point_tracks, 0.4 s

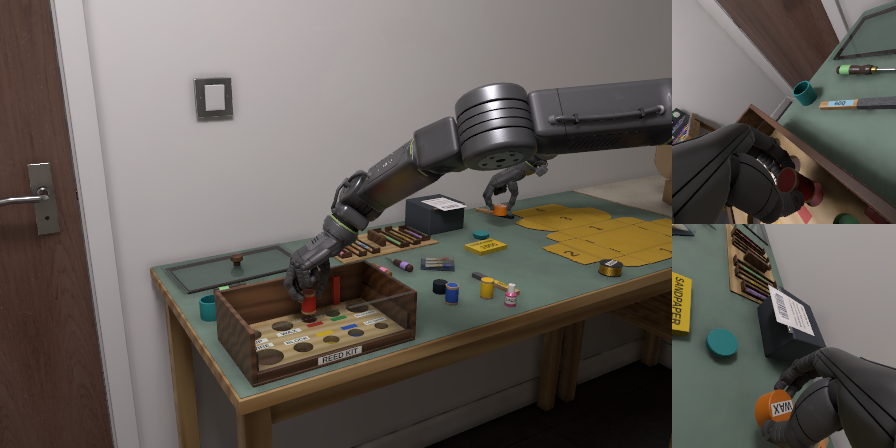R 444 -48 1575, 4 90 43, -96 -8 26, 30, tips 13 19 104, 20 61 105, 5 62 105, -9 36 47, -18 35 43. L -47 123 1035, 0 95 30, 97 -7 23, 19, tips 13 -24 104, 20 -56 105, 4 -56 104, -9 -36 47, -18 -36 43. Base. Camera 500, 0 -95 -31
0: (503.4, 163.0, 1.523)
1: (509.4, 205.7, 1.569)
2: (490.3, 204.4, 1.582)
3: (0.013, 0.019, 0.104)
4: (0.020, 0.061, 0.105)
5: (0.005, 0.062, 0.105)
6: (-0.009, 0.036, 0.047)
7: (-0.018, 0.035, 0.043)
10: (307.2, 228.2, 0.999)
11: (319.1, 291.4, 1.040)
12: (297.4, 293.6, 1.031)
13: (0.013, -0.024, 0.104)
14: (0.020, -0.056, 0.105)
15: (0.004, -0.056, 0.104)
16: (-0.009, -0.036, 0.047)
17: (-0.018, -0.036, 0.043)
base: (0.000, 0.000, 0.000)

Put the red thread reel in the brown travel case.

0: (503.4, 163.0, 1.523)
1: (506.5, 205.5, 1.571)
2: (493.2, 204.6, 1.580)
3: (0.013, 0.029, 0.102)
4: (0.019, 0.057, 0.104)
5: (0.005, 0.057, 0.104)
6: (-0.009, 0.035, 0.047)
10: (307.4, 234.3, 1.002)
11: (315.2, 297.4, 1.042)
12: (301.5, 298.9, 1.036)
13: (0.014, -0.037, 0.101)
14: (0.019, -0.049, 0.103)
15: (0.004, -0.049, 0.102)
17: (-0.018, -0.036, 0.042)
